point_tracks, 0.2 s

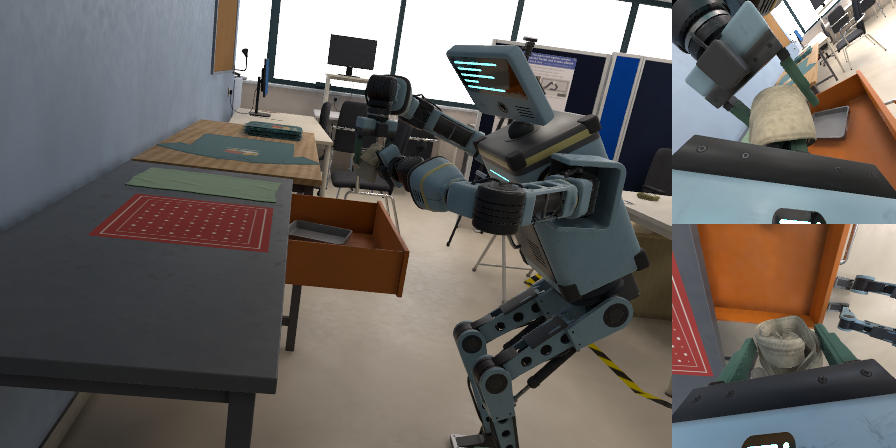R 103 -185 1602, -13 96 26, 92 2 40, 82. L 122 -187 1574, -37 -30 88, 45 77 45, 5. Base. Camera 618, 13 -95 -27
0: (376.5, 118.3, 1.571)
1: (354.5, 158.5, 1.582)
2: (385.5, 160.8, 1.622)
10: (396.9, 166.4, 1.468)
11: (379.1, 161.2, 1.580)
12: (375.6, 154.1, 1.569)
base: (0.000, 0.000, 0.000)

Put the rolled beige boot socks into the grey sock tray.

0: (376.5, 118.3, 1.571)
1: (360.7, 158.9, 1.590)
2: (379.5, 160.3, 1.615)
10: (396.9, 166.4, 1.468)
11: (378.8, 160.6, 1.579)
12: (375.9, 154.8, 1.570)
